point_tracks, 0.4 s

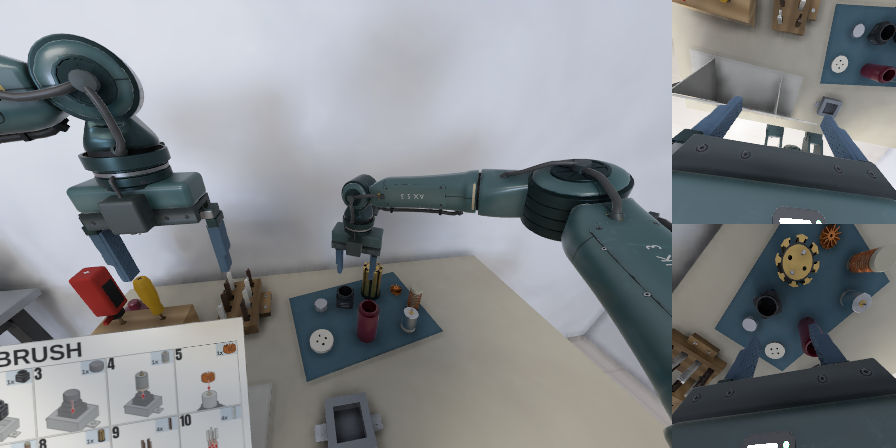R 49 116 559, -1 87 49, 96 15 -25, 68. L -214 56 302, 0 87 49, 99 -7 13, 110. Base. Head -9 29. Camera 529, 0 -87 -49
0: (357.1, 228.3, 0.500)
1: (337.6, 266.1, 0.570)
2: (372.0, 273.1, 0.548)
10: (138.2, 178.5, 0.243)
11: (227.4, 259.9, 0.311)
12: (123.1, 269.5, 0.294)
base: (0.000, 0.000, 0.000)
head: (-0.151, 0.514)

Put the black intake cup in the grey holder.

0: (347.9, 231.0, 0.536)
1: (337.2, 260.4, 0.628)
2: (356.3, 279.3, 0.564)
10: (138.1, 178.6, 0.243)
11: (227.4, 260.0, 0.311)
12: (123.0, 269.6, 0.294)
